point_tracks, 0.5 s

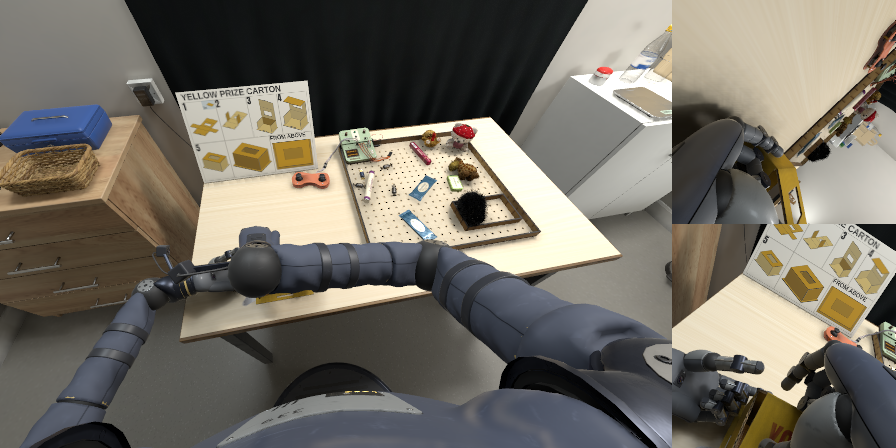R -182 81 563, -19 54 82, -18 -84 51, 33, tips 14 14 124, 15 80 125, 7 43 74, -10 41 65, -22 39 59. L -215 75 629, 85 -49 -22, -37 -24 -90, 52, tips 15 -1 124, 15 -93 125, 7 -43 74, -10 -40 66, -22 -39 60. Head -7 54. Camera 1391, 0 -58 -81
0: (247.7, 232.2, 0.464)
1: (252.8, 271.0, 0.549)
2: (252.3, 249.1, 0.576)
3: (0.014, 0.014, 0.124)
4: (0.015, 0.080, 0.125)
5: (0.007, 0.043, 0.074)
6: (-0.010, 0.041, 0.065)
7: (-0.022, 0.039, 0.059)
10: (211.9, 275.0, 0.656)
11: (237.4, 251.4, 0.597)
12: (257.3, 255.4, 0.662)
13: (0.015, -0.001, 0.124)
14: (0.015, -0.093, 0.125)
15: (0.007, -0.043, 0.074)
16: (-0.010, -0.040, 0.066)
17: (-0.022, -0.039, 0.060)
head: (-0.128, 0.949)

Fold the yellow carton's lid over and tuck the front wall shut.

0: (252.3, 273.0, 0.471)
1: (257.7, 288.0, 0.578)
2: (255.5, 265.0, 0.590)
3: (0.016, 0.014, 0.124)
6: (-0.010, 0.041, 0.066)
7: (-0.021, 0.039, 0.059)
10: (211.9, 275.0, 0.656)
11: (237.5, 251.4, 0.597)
12: (257.4, 255.4, 0.662)
16: (-0.010, -0.040, 0.067)
